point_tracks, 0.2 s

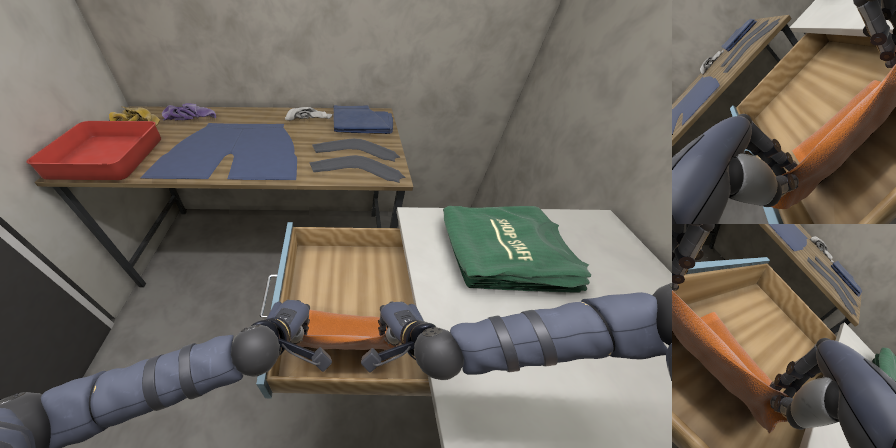R 117 251 659, -2 65 76, -22 -74 63, 0, tips 15 40 124, 24 54 127, 4 53 125, -13 47 122, -27 49 109. L -80 248 662, 2 65 76, -26 74 -63, 1, tips 15 -36 125, 22 -51 126, 3 -53 126, -13 -47 122, -28 -49 109. Base. Head 0 45. Camera 1495, 0 -71 -71
0: (395.8, 311.1, 0.568)
1: (387.8, 337.7, 0.653)
2: (384.9, 329.0, 0.665)
3: (0.015, 0.040, 0.124)
4: (0.024, 0.054, 0.127)
5: (0.004, 0.053, 0.125)
6: (-0.013, 0.047, 0.122)
7: (-0.027, 0.049, 0.109)
10: (293.3, 309.4, 0.571)
11: (298.5, 336.3, 0.655)
12: (301.6, 327.4, 0.668)
13: (0.015, -0.036, 0.125)
14: (0.022, -0.051, 0.126)
15: (0.003, -0.053, 0.126)
16: (-0.013, -0.047, 0.122)
17: (-0.028, -0.049, 0.109)
base: (0.000, 0.000, 0.000)
head: (-0.001, 0.785)

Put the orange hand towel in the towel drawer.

0: (395.3, 317.7, 0.568)
1: (387.9, 343.8, 0.652)
2: (385.0, 335.0, 0.665)
3: (0.019, 0.069, 0.109)
4: (0.019, 0.033, 0.117)
5: (0.004, 0.045, 0.121)
10: (292.8, 315.9, 0.571)
11: (298.1, 342.2, 0.655)
12: (301.1, 333.6, 0.667)
13: (0.019, -0.069, 0.110)
14: (0.019, -0.032, 0.117)
15: (0.005, -0.043, 0.121)
17: (-0.028, -0.050, 0.109)
